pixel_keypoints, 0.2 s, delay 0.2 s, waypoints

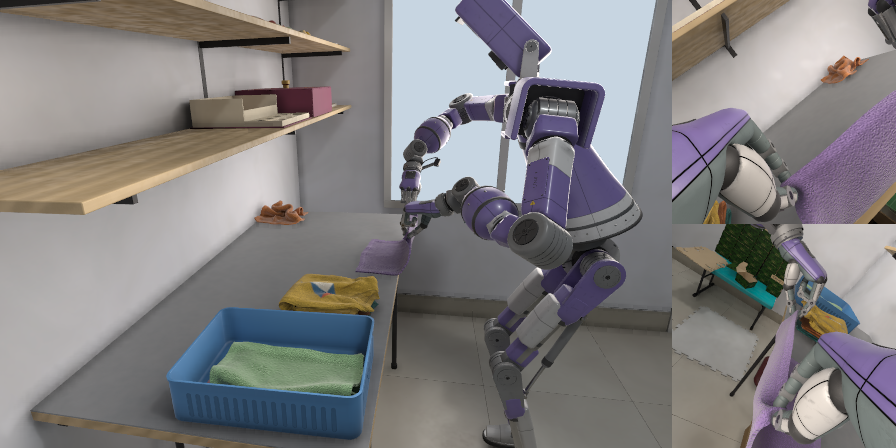R 263 -47 1492, 0 98 21, -33 20 -92, 0, tips 14 41 123, 18 56 126, 7 45 62, -10 43 56. L 212 28 1272, -30 83 47, 82 47 -31, 0, tips 15 -40 123, 18 -55 124, 6 -45 63, -10 -43 56. Base. Camera 569, -3 -95 -32

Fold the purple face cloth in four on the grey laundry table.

R567431507566483507565484507t504516493i502482492m500499501r500500500 L572464512564521507556515510t502486495i502516493m500500500r500500500 B500500500
